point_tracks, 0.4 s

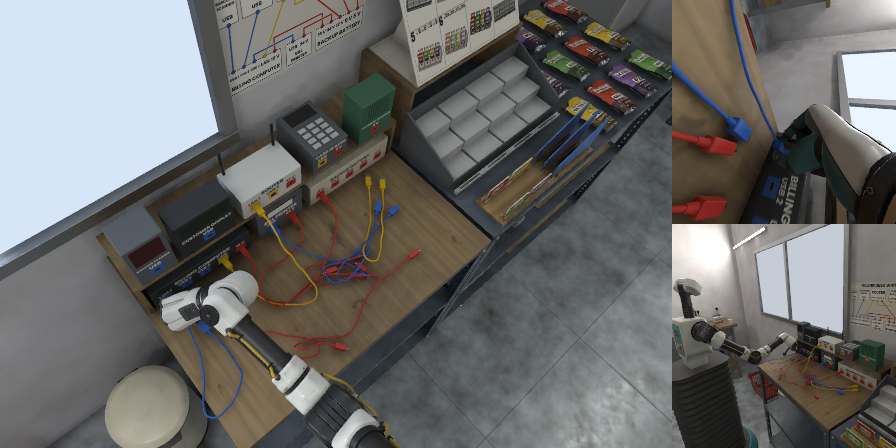R -372 192 1143, -51 -9 86, -74 56 -38, 4, tips 16 33 124, 15 60 126, 7 45 62, -10 43 56, -22 42 50. Base. Camera 1967, 5 -50 -86
0: (187.2, 319.6, 1.041)
1: (178.6, 302.8, 1.148)
2: (169.5, 309.5, 1.139)
3: (0.016, 0.033, 0.124)
4: (0.015, 0.060, 0.126)
5: (0.007, 0.045, 0.062)
6: (-0.010, 0.043, 0.056)
7: (-0.022, 0.042, 0.050)
base: (0.000, 0.000, 0.000)

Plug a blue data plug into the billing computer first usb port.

0: (185.0, 316.3, 1.043)
1: (175.7, 300.8, 1.150)
2: (168.3, 306.3, 1.142)
3: (0.017, 0.046, 0.120)
4: (0.018, 0.046, 0.122)
